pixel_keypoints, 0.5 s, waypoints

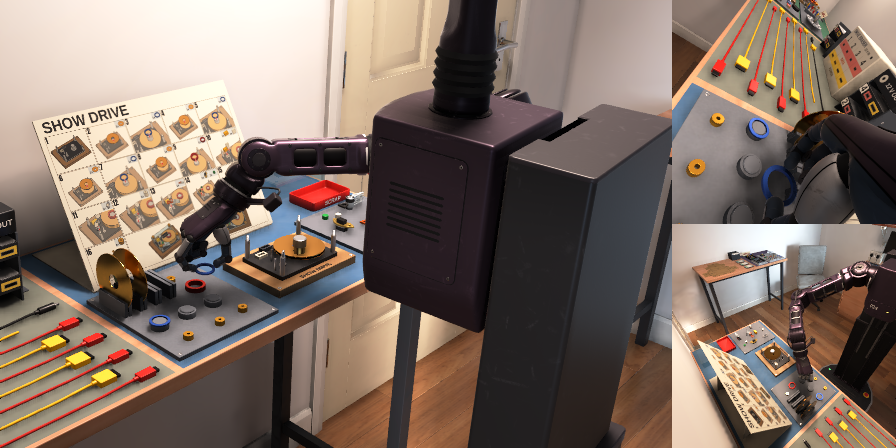R -213 74 1446, -5 91 40, -88 15 -45, 17, tips 14 18 91, 14 58 92, 5 37 57, -8 35 51, -18 34 46. Base. Camera 754, 6 -91 -41

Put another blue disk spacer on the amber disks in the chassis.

R451413609459507599442511602t500501499i500496499m500500500r500500500l500500500 B500500500
